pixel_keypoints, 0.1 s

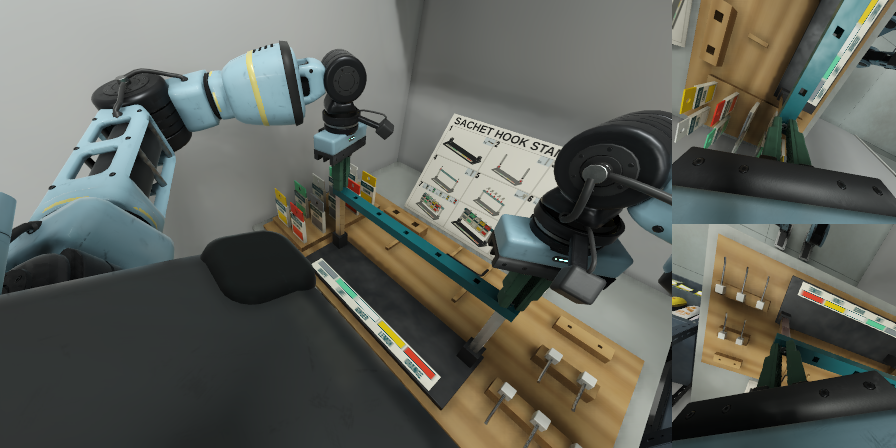R 242 102 362, 0 75 66, -96 -18 22, 9. L 10 -90 579, 0 75 66, -60 53 -60, 8. Base. Head 51 41. Camera 1390, 0 -75 -66

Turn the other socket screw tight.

R723515504682616496667604508 L504356500500439509507435491 B500500500 E500500
